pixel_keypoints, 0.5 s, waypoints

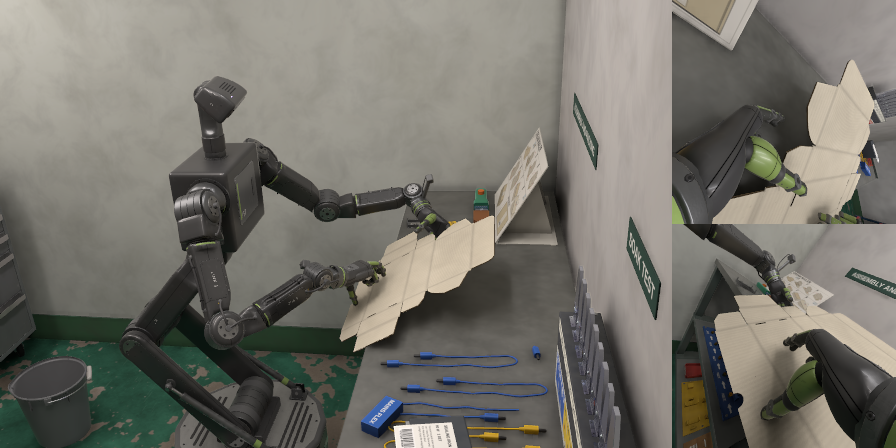R 95 185 2039, 44 63 64, 64 -72 26, 96, tips 15 -12 123, 24 106 124, 6 106 125, -10 40 66, -21 39 60. L 308 45 2158, -27 56 -79, -91 -42 1, 96, tips 15 12 123, 24 -106 124, 6 -106 125, -9 -40 67, -21 -39 60. Base. Camera 992, -7 -91 -40

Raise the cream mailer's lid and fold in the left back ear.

R515548501516608498542567501t499500500i500500500m500499500r499500500l500500500 L601501472578521471613546471t500500500i500500500m500500500r499500500l500500500 B500500500
